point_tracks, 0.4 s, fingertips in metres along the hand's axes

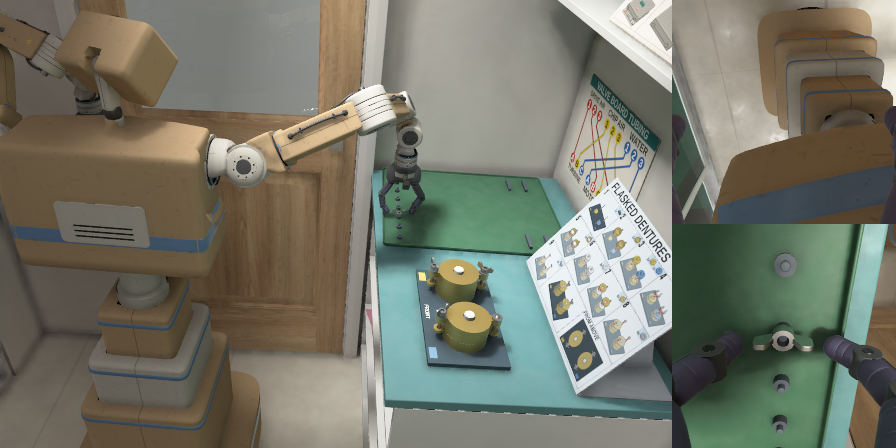R 177 -42 1580, -4 82 57, -100 -8 3, 52, tips 0 -35 146, 0 34 147. L -597 -155 1446, -4 82 57, 100 8 -3, 126, tips 0 75 146, 0 -74 147. Base. Camera 895, 4 -82 -57
0: (403.2, 170.7, 1.512)
1: (411.3, 209.1, 1.579)
2: (385.4, 207.1, 1.581)
3 thumb: (0.000, -0.035, 0.146)
4 index: (0.000, 0.034, 0.147)
10: (92.2, 118.9, 1.377)
11: (129.8, 164.4, 1.443)
12: (73.6, 160.2, 1.448)
13 thumb: (0.000, 0.075, 0.146)
14 index: (0.000, -0.074, 0.147)
base: (0.000, 0.000, 0.000)

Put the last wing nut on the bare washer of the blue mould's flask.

0: (403.3, 171.3, 1.512)
1: (409.3, 209.5, 1.580)
2: (387.6, 207.9, 1.582)
3 thumb: (0.000, -0.027, 0.147)
4 index: (0.000, 0.025, 0.147)
10: (92.2, 118.9, 1.377)
11: (129.7, 164.4, 1.443)
12: (73.6, 160.2, 1.448)
